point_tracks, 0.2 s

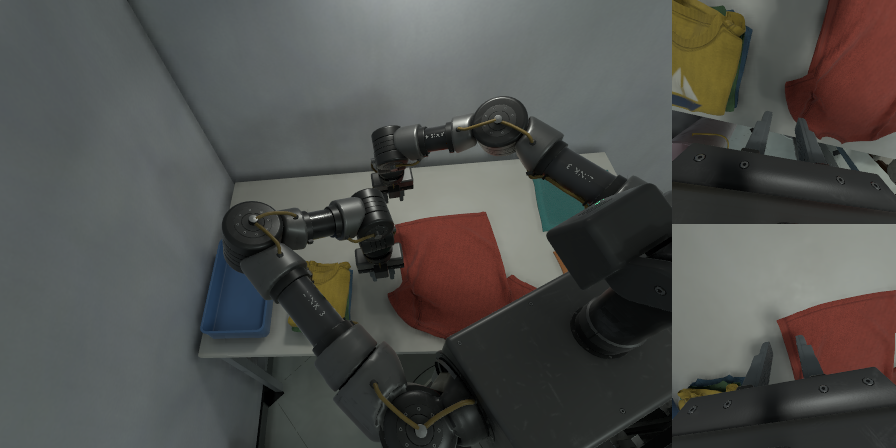R 174 -79 1105, 19 42 89, 98 -16 -13, 34. L 123 134 960, 20 54 82, 98 -16 -13, 34. Base. Camera 1074, -14 -55 -83
0: (390.6, 175.6, 0.999)
1: (383.9, 198.3, 1.109)
2: (401.6, 195.3, 1.102)
10: (377.4, 252.4, 0.862)
11: (392.3, 272.8, 0.957)
12: (371.9, 275.6, 0.964)
base: (0.000, 0.000, 0.000)

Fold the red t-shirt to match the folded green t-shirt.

0: (390.8, 181.9, 1.021)
1: (384.1, 203.5, 1.131)
2: (401.5, 200.7, 1.124)
10: (377.8, 257.8, 0.885)
11: (392.3, 277.2, 0.979)
12: (372.4, 279.9, 0.986)
